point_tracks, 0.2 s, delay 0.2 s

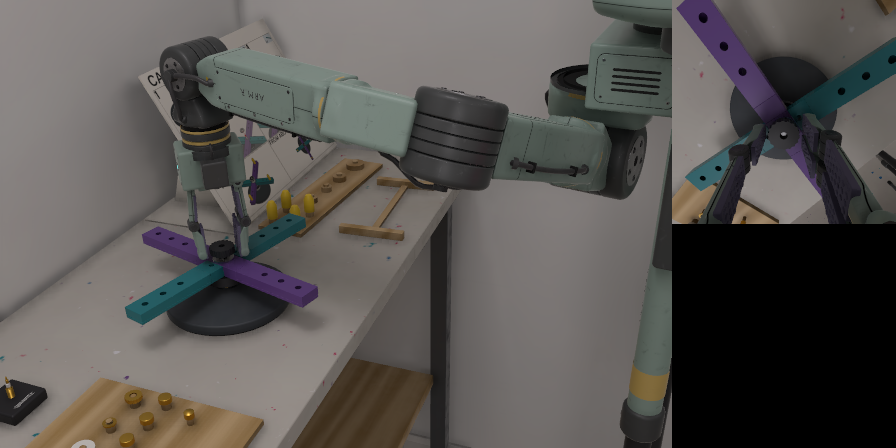R -159 24 1075, 6 89 45, 95 -18 24, 42. Camera 595, -5 -89 -45
0: (208.8, 160.4, 1.021)
1: (198.1, 244.8, 1.068)
2: (242.1, 236.4, 1.083)

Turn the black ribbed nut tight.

0: (209.0, 160.3, 1.021)
1: (210.5, 251.0, 1.049)
2: (229.3, 230.4, 1.101)
